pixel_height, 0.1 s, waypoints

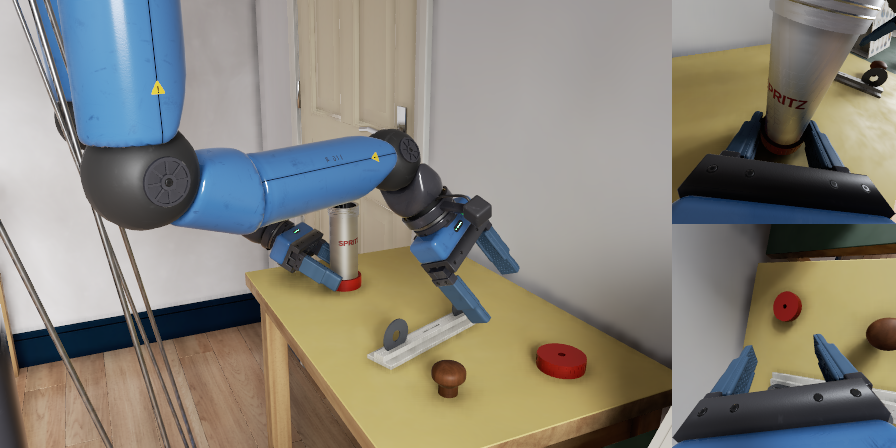R 200 322 738, 62 79 3, -57 47 -68, 80. L 4 401 993, 82 42 -38, -42 0 -91, 59. Camera 421, 0 30 95, 100 2 0

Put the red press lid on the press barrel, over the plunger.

R517308079451459491505 L341273019500499501484
